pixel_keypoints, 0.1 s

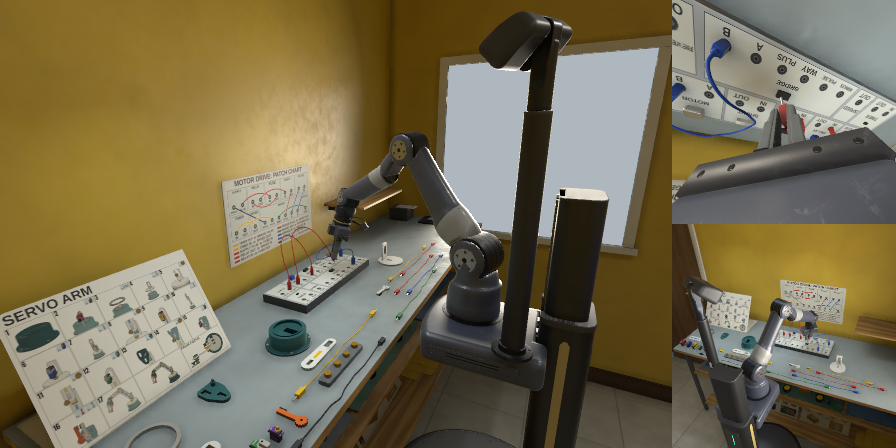R -8 116 1453, -24 95 21, 19 26 -95, 11. Base. Camera 606, -3 -96 -27

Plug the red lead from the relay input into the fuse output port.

R504507502489546497490548504 B500500500
